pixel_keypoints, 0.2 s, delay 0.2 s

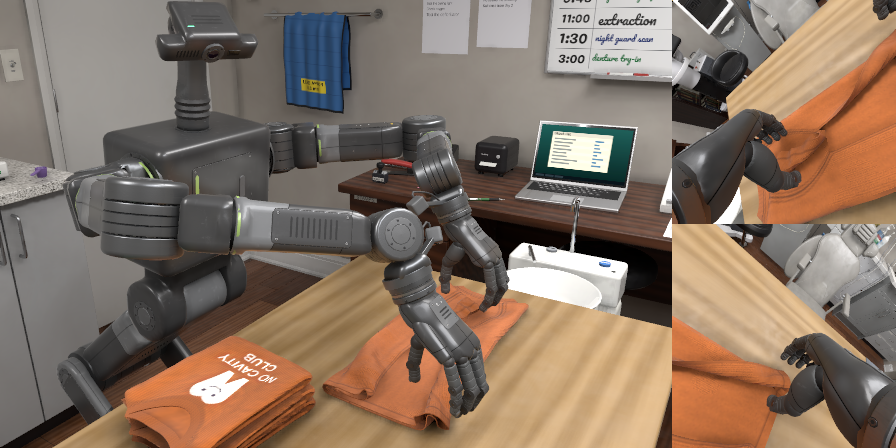R 142 221 826, -11 90 42, 81 32 -48, 60, tips 15 9 124, 21 84 125, 4 84 125, -13 85 122, -28 86 109. L 229 126 1075, -12 90 42, -82 -33 48, 60, tips 15 -10 124, 21 -84 126, 4 -84 126, -13 -85 121, -28 -87 110. Base. Camera 543, -2 -94 -34

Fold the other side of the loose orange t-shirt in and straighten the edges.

R625633495580720497629760502t500500500i500500500m500500500r500500500l500500500 L647516493609590496652620495t500501501i500500500r500500500l500500500
